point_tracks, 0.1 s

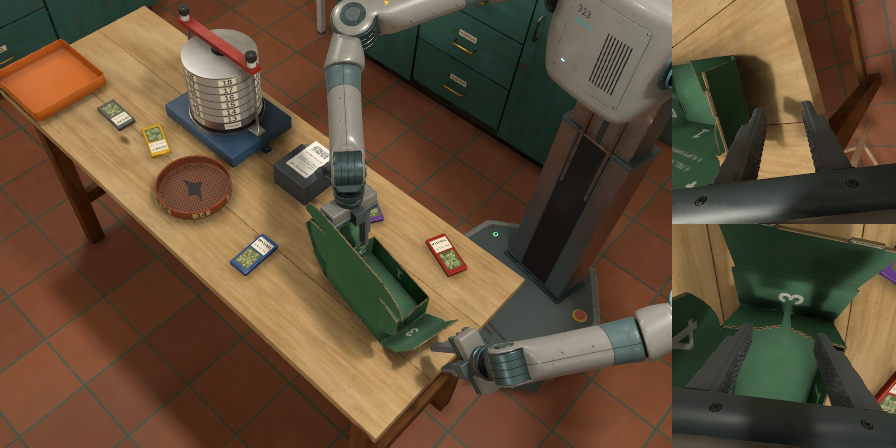R 35 57 1624, 4 67 74, 80 -46 38, 71. L 234 292 1480, -33 13 93, 47 88 4, 40. Base. Camera 1420, 2 -59 -80
0: (348.5, 212.4, 1.536)
1: (334.7, 255.6, 1.607)
2: (364.3, 237.6, 1.642)
10: (470.0, 359.4, 1.368)
11: (448.0, 368.2, 1.481)
12: (435.3, 344.2, 1.478)
base: (0.000, 0.000, 0.000)

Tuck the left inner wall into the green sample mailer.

0: (348.2, 213.8, 1.542)
1: (334.7, 256.7, 1.614)
2: (364.4, 238.6, 1.647)
10: (453.3, 339.5, 1.387)
11: (431.3, 347.1, 1.502)
12: (419.3, 323.5, 1.496)
